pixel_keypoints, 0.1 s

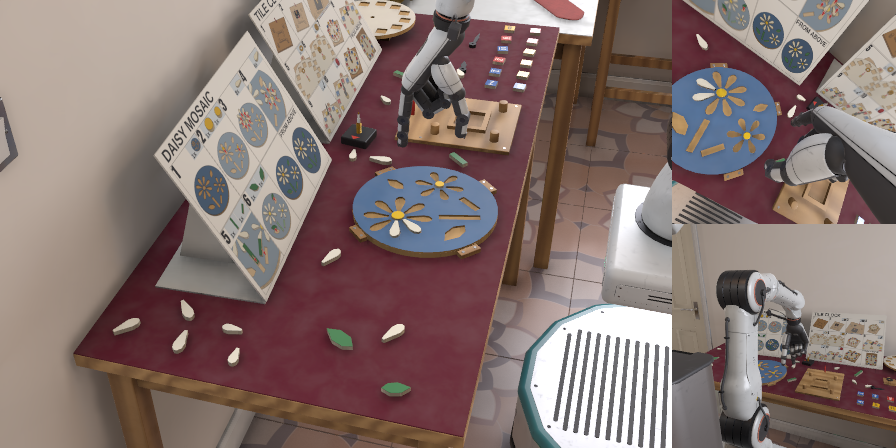R 222 -183 1668, 49 77 41, -82 25 52, 42, tips 40 54 176, 27 176 163, 8 59 97, -14 54 87, -31 53 82. Base. Camera 969, -3 -79 -61

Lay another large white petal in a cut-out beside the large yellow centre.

R588273500643339492590366508t482432500i495473513m500502507r500503505l502502500
